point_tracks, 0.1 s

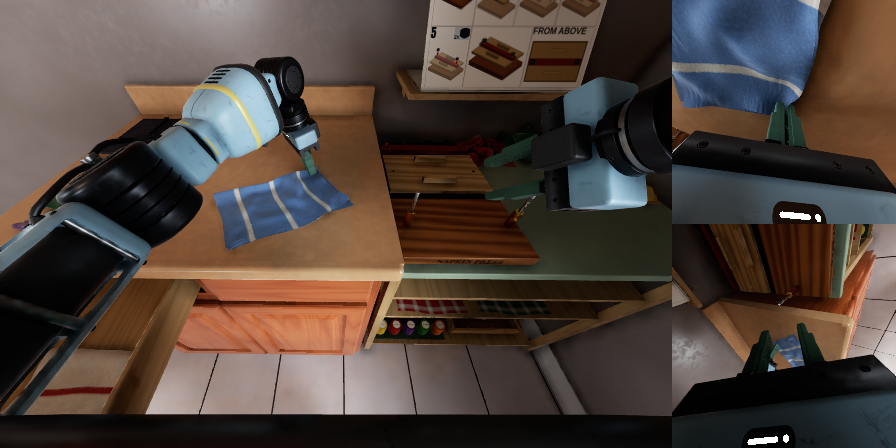R 223 -64 309, -20 6 98, -1 100 -7, 37. L -65 -142 578, 19 61 77, -48 -63 62, 2. Base. Head 0 49. Camera 1258, 0 -66 -75
0: (623.4, 139.8, 0.192)
1: (495.5, 156.8, 0.311)
2: (497.1, 197.1, 0.307)
10: (294.1, 123.9, 0.485)
11: (307.9, 166.1, 0.584)
12: (311.4, 170.1, 0.571)
base: (0.000, 0.000, 0.000)
head: (0.001, 0.848)

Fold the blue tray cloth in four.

0: (622.5, 140.0, 0.192)
1: (495.1, 156.8, 0.311)
2: (496.7, 197.2, 0.307)
10: (285.7, 123.6, 0.486)
11: (300.5, 165.4, 0.586)
12: (304.3, 169.0, 0.574)
head: (0.003, 0.848)
